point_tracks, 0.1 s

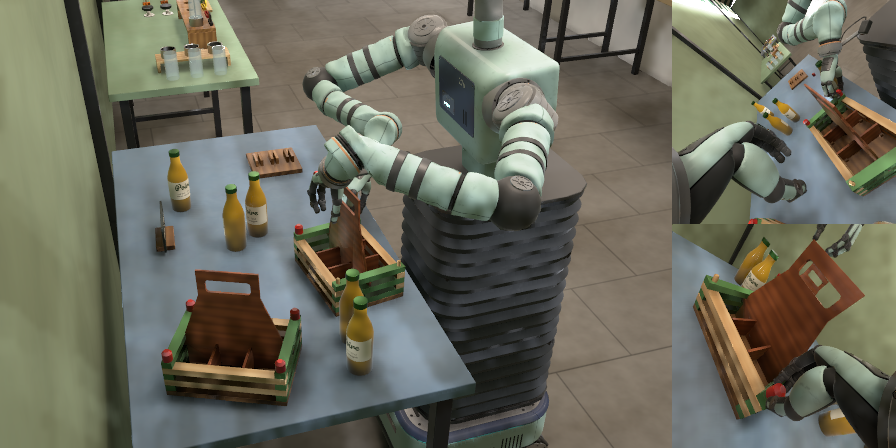R 46 -28 1739, -5 86 51, -67 35 -65, 15, tips 13 25 105, 17 53 105, 3 52 105. L -17 -23 1430, 0 84 55, 53 46 -71, 34, tips 13 -16 105, 18 -62 106, 4 -63 106. Base. Camera 1019, -1 -84 -54
0: (357.8, 165.1, 1.678)
1: (359.5, 208.5, 1.750)
2: (349.8, 213.4, 1.727)
3: (0.013, 0.025, 0.105)
4: (0.017, 0.053, 0.105)
5: (0.003, 0.052, 0.105)
10: (325.6, 156.0, 1.364)
11: (333.7, 217.2, 1.410)
12: (319.0, 204.7, 1.449)
13: (0.013, -0.016, 0.105)
14: (0.018, -0.062, 0.106)
15: (0.004, -0.063, 0.106)
base: (0.000, 0.000, 0.000)

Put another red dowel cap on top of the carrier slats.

0: (358.1, 165.3, 1.679)
1: (360.0, 208.5, 1.752)
2: (349.5, 213.8, 1.728)
3: (0.013, 0.023, 0.105)
4: (0.017, 0.055, 0.105)
5: (0.003, 0.054, 0.105)
10: (325.6, 156.0, 1.364)
11: (333.7, 217.3, 1.410)
12: (319.0, 204.7, 1.449)
13: (0.012, -0.016, 0.105)
